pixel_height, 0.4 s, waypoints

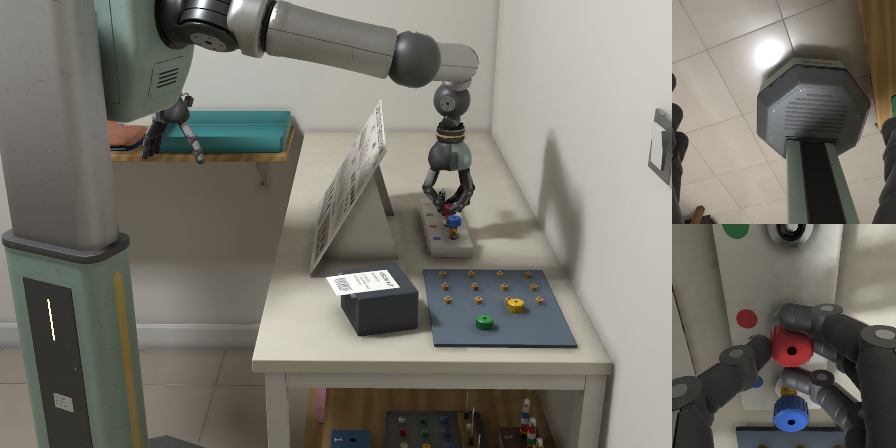R 239 642 1718, 1 100 0, 100 -1 6, 23, tips 0 -16 145, 23 6 143, 0 25 148, -23 4 143. L -408 609 2006, 0 100 0, 90 0 -44, 126, tips 0 76 145, 23 -74 147, 0 -74 147, -23 -74 147. Base. Camera 721, 0 37 93, 100 1 0

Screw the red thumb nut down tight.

R449204079500500500502t500499500i500502500m500501500r500501500 L174153112 B500500500
